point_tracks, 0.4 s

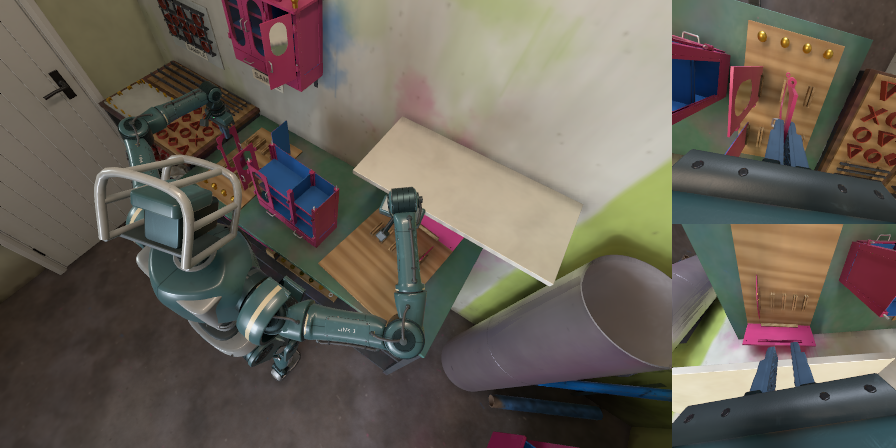R 192 -16 917, 18 18 97, -89 -38 24, 20. L -465 -378 1322, -3 50 87, -81 -52 28, 4. Base. Camera 1234, 3 -51 -86
0: (401.2, 208.6, 0.801)
1: (406.6, 220.2, 0.913)
2: (393.9, 215.1, 0.922)
10: (216.8, 110.8, 1.218)
11: (223.4, 132.5, 1.325)
12: (227.4, 135.0, 1.319)
base: (0.000, 0.000, 0.000)

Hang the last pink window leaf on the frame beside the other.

0: (401.2, 208.7, 0.801)
1: (406.6, 220.3, 0.913)
2: (393.9, 215.2, 0.922)
10: (207.6, 92.4, 1.129)
11: (219.1, 116.1, 1.240)
12: (222.6, 118.1, 1.233)
